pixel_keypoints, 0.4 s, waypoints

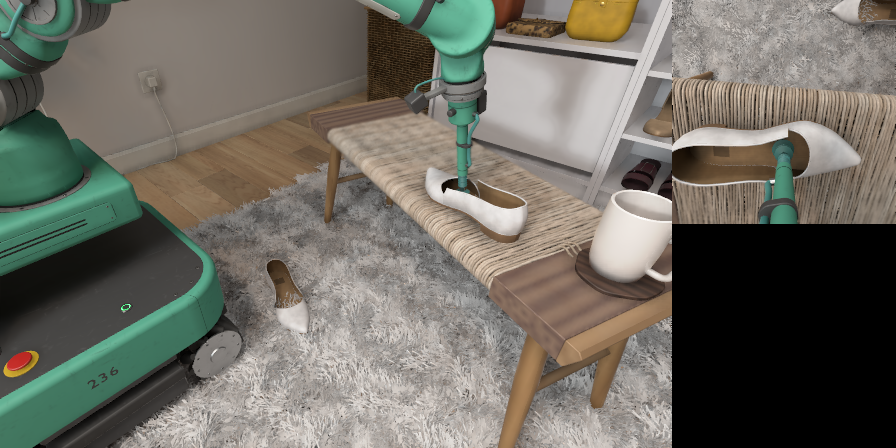R 241 -51 752, 21 75 63, -61 -41 68, 40. Camera 805, -2 -81 -58

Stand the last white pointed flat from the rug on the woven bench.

R611346453627444457600427459
